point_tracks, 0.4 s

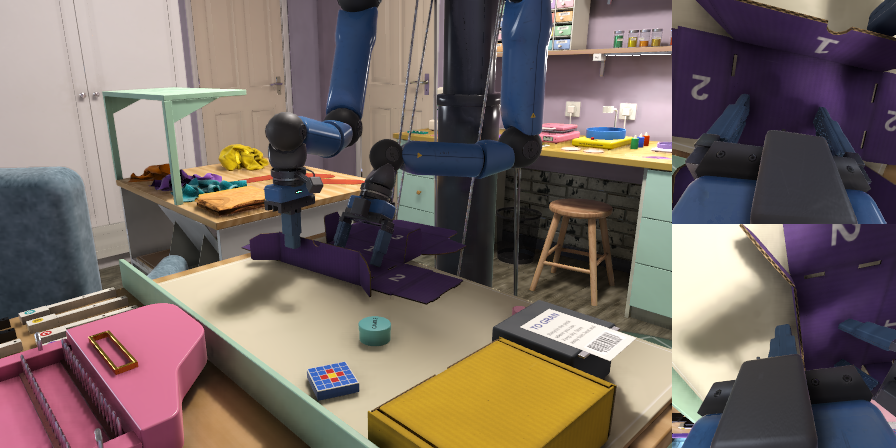R -89 36 1102, 3 96 28, 65 -24 72, 0. L 44 66 1142, -30 95 -10, -76 -17 63, 94. Base. Camera 423, -3 -96 -29
0: (288.1, 183.0, 1.068)
1: (288.0, 241.7, 1.095)
2: (295.0, 239.2, 1.109)
10: (372.0, 200.7, 1.154)
11: (335.4, 248.9, 1.178)
12: (377.2, 259.8, 1.106)
base: (0.000, 0.000, 0.000)

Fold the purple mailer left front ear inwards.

0: (250.9, 196.6, 1.090)
1: (253.2, 253.4, 1.120)
2: (260.5, 250.5, 1.134)
10: (372.0, 203.8, 1.155)
11: (335.7, 252.0, 1.179)
12: (377.6, 263.1, 1.108)
